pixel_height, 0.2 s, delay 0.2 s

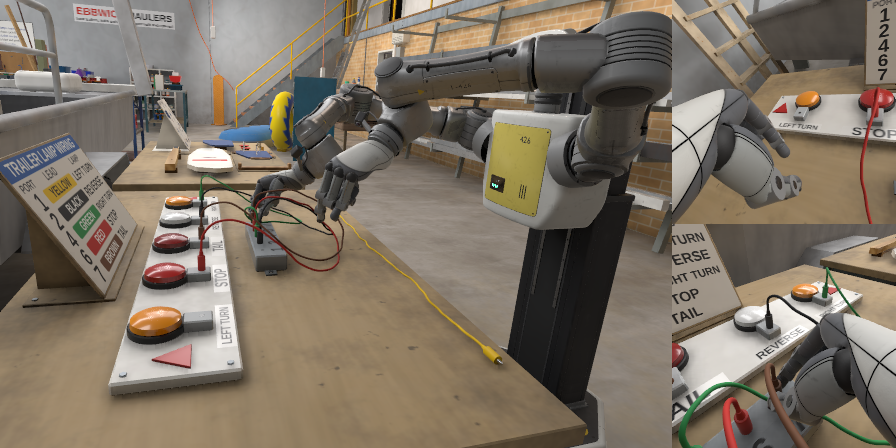R -185 309 1077, -41 81 -41, -72 -1 69, 1, tips 16 37 135, 18 60 136, 7 48 68, -11 46 60. L -1 209 763, -30 95 5, 55 13 82, 12, tips 15 -31 134, 17 -71 135, 7 -47 80, -11 -43 71. Base. Camera 370, 1 29 96, 100 -5 0

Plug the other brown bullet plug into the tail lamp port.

R254218052500500500499t504531487i505470486m500500500r500500500 L328213161500500500501t500501500i500499500m500500500r500500500
